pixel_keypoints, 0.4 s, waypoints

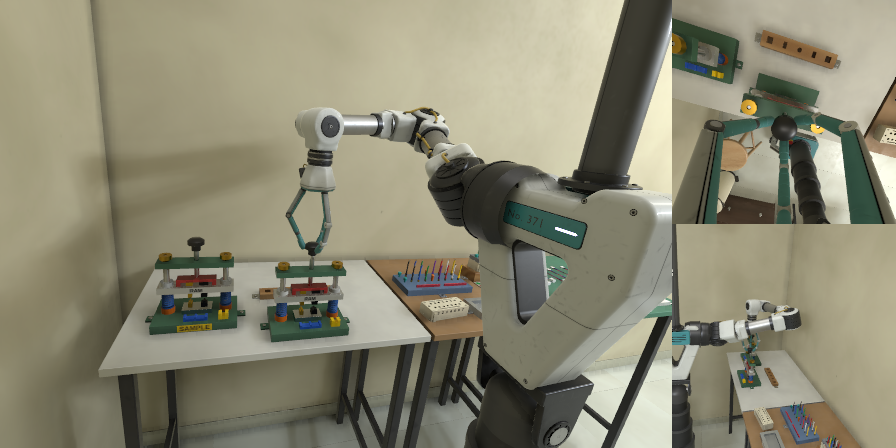R -58 55 811, -10 95 28, 99 8 7, 33, tips 0 -23 199, 20 12 199, -20 11 199. Base. Camera 515, 10 -95 -28

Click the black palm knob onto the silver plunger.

R480461501468530502484531501t500517495i474487491m524485490 B500500500
